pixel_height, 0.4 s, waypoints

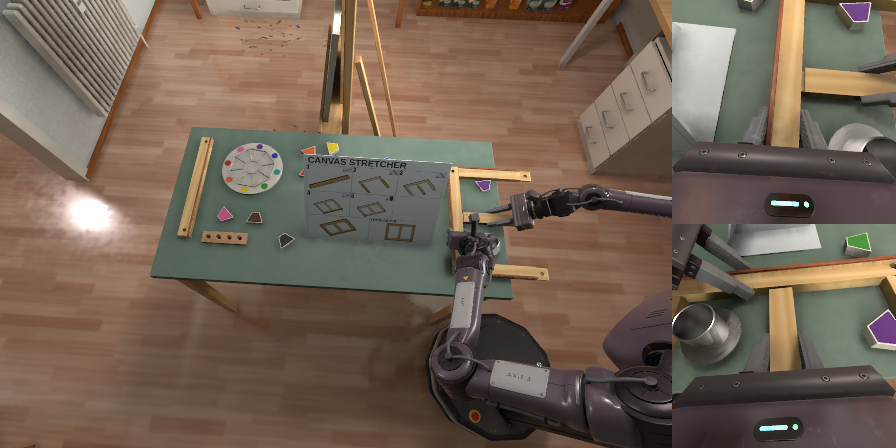R 525 1071 488, -77 63 5, 7 0 100, 35. L 406 1071 439, 4 77 64, 100 0 -7, 40. Base. Camera 1089, 0 92 40, 100 0 0

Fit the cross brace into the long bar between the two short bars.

R488217017500500501490 L457231018500500500460 B500500500
